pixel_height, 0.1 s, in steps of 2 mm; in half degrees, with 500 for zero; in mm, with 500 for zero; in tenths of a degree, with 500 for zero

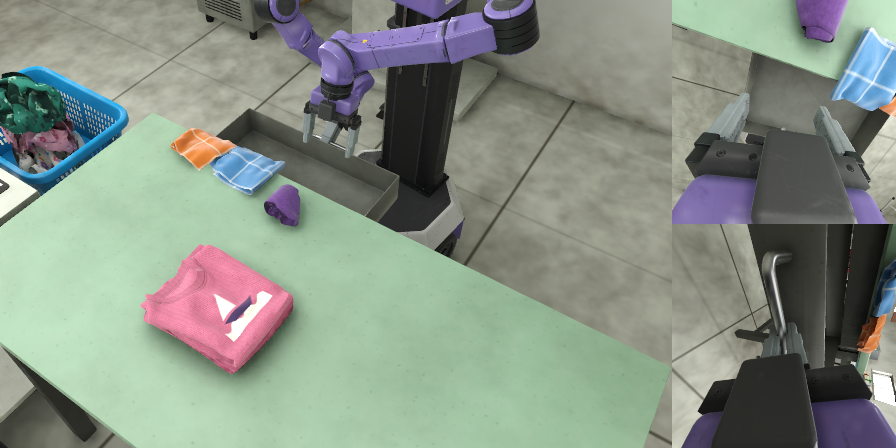R -36 1184 1304, -45 48 -75, -26 -88 -41, 12. L -21 938 1037, -13 97 -20, -89 -3 45, 94. Base. Camera 1835, 0 76 65, 100 0 0

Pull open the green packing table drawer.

R326141325501499501496 L328142448 B500500500
